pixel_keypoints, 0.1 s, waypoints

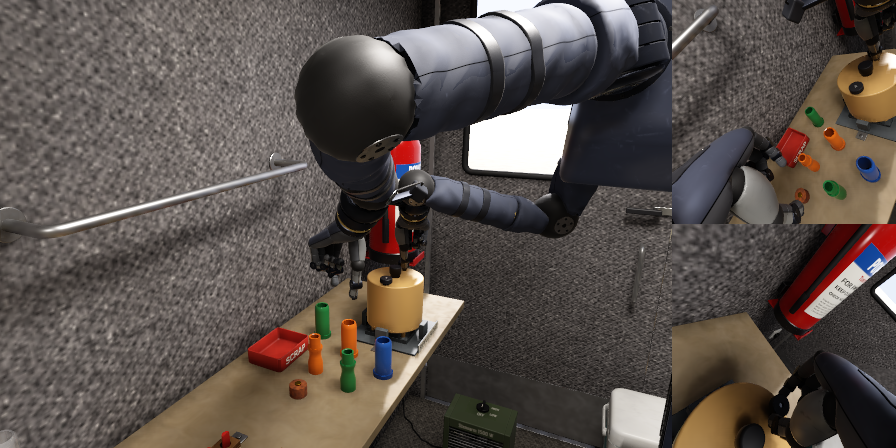R 157 87 1112, 1 96 27, 10 -27 96, 11, tips 15 29 124, 15 65 125, 7 44 64, -10 41 57, -21 40 52. L 13 105 829, 1 96 27, 52 23 -83, 29, tips 15 -17 124, 15 -77 125, 6 -44 74, -10 -40 66, -21 -39 60. Base. Camera 1305, -2 -96 -27

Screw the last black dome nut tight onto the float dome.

R568480500566558497567550503t500498500i500503500m500500502r500500501l500500500 L507489501514595504500583498t500500500i500500500m500500500r500500500l500500500 B500500500
